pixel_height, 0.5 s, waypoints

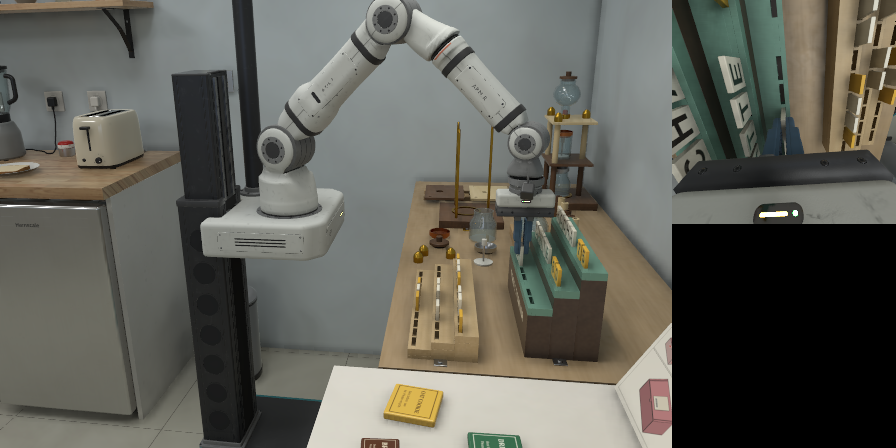R 375 442 1168, 0 100 0, -98 0 17, 5. Base. Camera 577, -1 31 95, 100 3 0

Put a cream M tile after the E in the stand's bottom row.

R520252123500500500495 B500500500
